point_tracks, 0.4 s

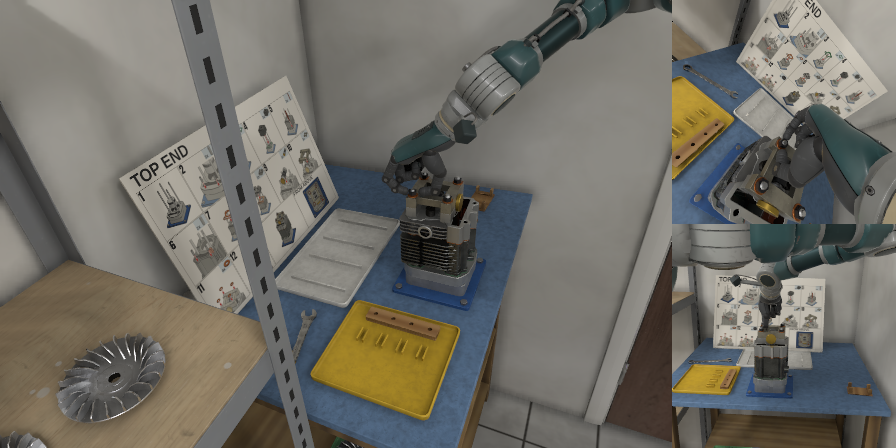R 136 -50 835, 8 81 58, -94 -13 30, 8, tips 17 29 106, 18 61 108, 7 45 63, -10 43 56, -22 42 51. Base. Camera 1443, -10 -82 -57
0: (413.0, 132.4, 0.765)
1: (419.8, 195.8, 0.831)
2: (403.9, 194.0, 0.839)
3: (0.017, 0.029, 0.106)
4: (0.018, 0.061, 0.108)
5: (0.007, 0.045, 0.063)
6: (-0.010, 0.043, 0.056)
7: (-0.022, 0.042, 0.051)
base: (0.000, 0.000, 0.000)

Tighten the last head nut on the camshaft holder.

0: (412.2, 131.7, 0.766)
1: (417.9, 194.2, 0.835)
2: (403.2, 196.4, 0.832)
3: (0.017, 0.032, 0.106)
4: (0.018, 0.063, 0.108)
5: (0.007, 0.043, 0.072)
6: (-0.009, 0.040, 0.064)
7: (-0.021, 0.039, 0.057)
